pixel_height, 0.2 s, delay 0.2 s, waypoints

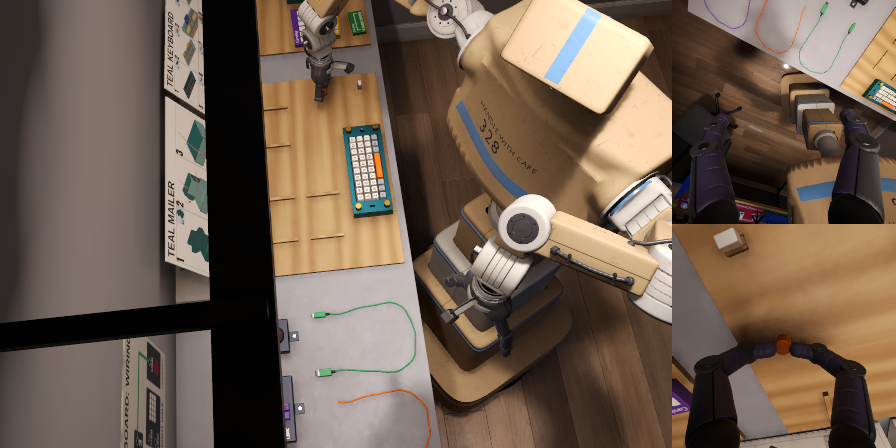R -88 1615 1151, 1 100 0, -24 1 -97, 13, tips 0 -16 130, 0 13 131. L 201 1160 362, 0 100 0, -56 0 83, 126, tips 0 75 146, 0 -74 147. Base. Camera 1633, -3 91 42, 100 3 0

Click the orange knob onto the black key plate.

R322087038500499501487t500509495i500485491 L477314473500500500500 B500500500
